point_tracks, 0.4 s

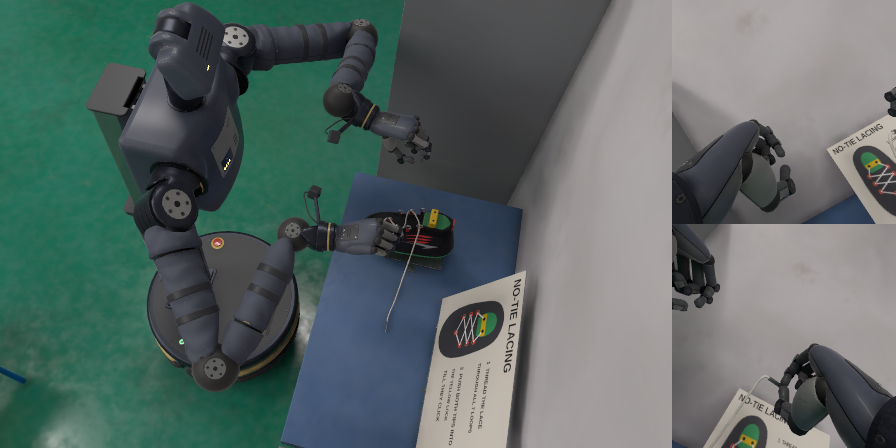R 133 36 1406, 81 29 51, 59 -27 -76, 0, tips 17 37 106, 19 51 108, 6 45 64, -10 42 57, -22 42 52. L 183 -137 1464, 53 69 49, -75 11 66, 4, tips 17 -33 107, 18 -62 108, 6 -43 74, -10 -40 66, -21 -39 59. Base. Camera 1637, 4 -49 -87
0: (352.8, 223.7, 1.345)
1: (394.5, 241.3, 1.414)
2: (400.7, 238.9, 1.399)
3: (0.017, 0.037, 0.106)
4: (0.019, 0.051, 0.108)
5: (0.006, 0.045, 0.064)
6: (-0.010, 0.042, 0.057)
7: (-0.022, 0.042, 0.052)
10: (391.1, 119.6, 1.405)
11: (413.3, 162.2, 1.472)
12: (422.4, 160.3, 1.456)
13: (0.017, -0.033, 0.107)
14: (0.018, -0.062, 0.108)
15: (0.006, -0.043, 0.074)
16: (-0.010, -0.040, 0.066)
17: (-0.021, -0.039, 0.059)
base: (0.000, 0.000, 0.000)

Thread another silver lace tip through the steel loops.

0: (359.6, 187.7, 1.353)
1: (404.8, 205.5, 1.413)
2: (410.3, 202.2, 1.396)
3: (0.018, 0.040, 0.104)
4: (0.019, 0.049, 0.107)
6: (-0.010, 0.043, 0.057)
7: (-0.021, 0.042, 0.051)
10: (391.6, 114.0, 1.382)
11: (414.4, 158.0, 1.447)
12: (423.7, 155.8, 1.431)
14: (0.017, -0.061, 0.108)
15: (0.006, -0.044, 0.074)
